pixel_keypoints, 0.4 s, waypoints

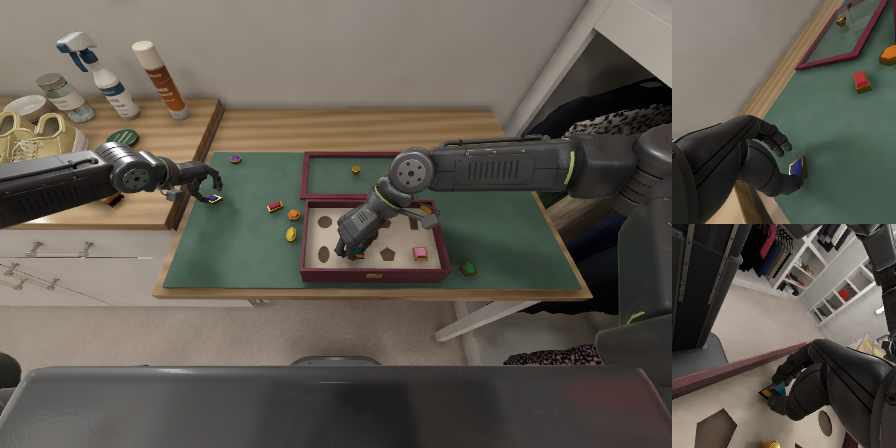R 40 57 519, -3 55 83, -87 39 -29, 16, tips 12 22 104, 20 47 106, 5 53 105, -9 36 47, -18 35 43. L -315 -79 633, 2 51 86, -43 78 -46, 31, tips 13 -17 105, 20 -61 106, 5 -62 105, -8 -34 56, -18 -33 50. Base. Head 0 57. Camera 539, 0 -54 -84

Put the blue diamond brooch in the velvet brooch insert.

R525494515523539508514545517t502507498i499495498m500496498r500500500l501499500 L354410534374467535382452523t500494500i500510500m500507501r500500500l500500500 B500500500
